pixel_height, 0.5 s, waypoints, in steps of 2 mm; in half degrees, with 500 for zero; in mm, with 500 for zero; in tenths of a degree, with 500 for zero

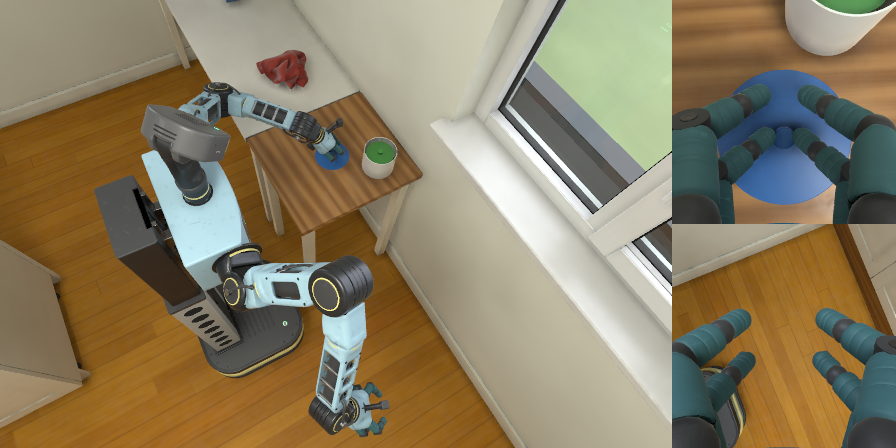R 138 1166 50, 52 85 6, 13 -1 -99, 45, tips 19 -31 131, 19 30 131, -19 31 131, -19 -31 131. L 45 1214 868, 47 85 23, 44 0 -90, 18, tips 19 17 131, 19 -17 131, -19 -14 131, -19 15 131. Base. Camera 2125, 3 90 43, 100 -4 0

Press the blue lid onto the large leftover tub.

R373408479500500500501i500500500m500500500r500500500 L370138480500499500501t500500500i500500500m500510497r500490496 B500500500
